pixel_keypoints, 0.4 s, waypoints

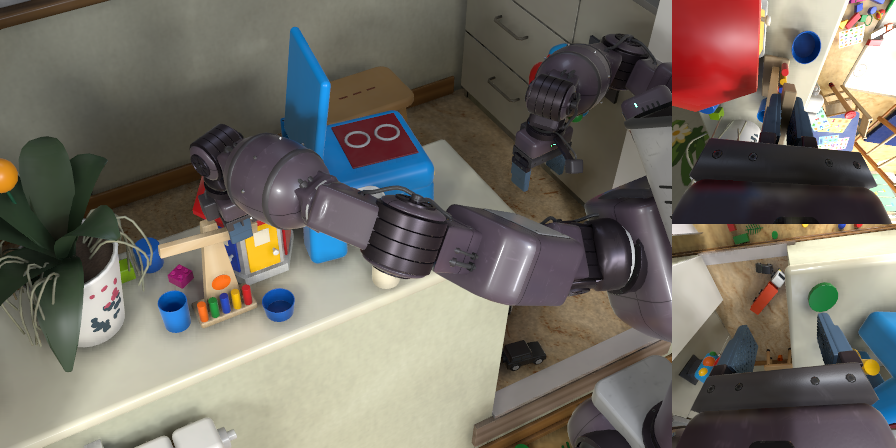R 381 -97 1590, 4 71 70, -85 39 -35, 75. L -165 10 1423, 10 69 71, 44 61 -65, 11. Camera 2064, -4 -71 -70

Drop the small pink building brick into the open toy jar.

R708347500718409500680436500 L403431511404520507400509502
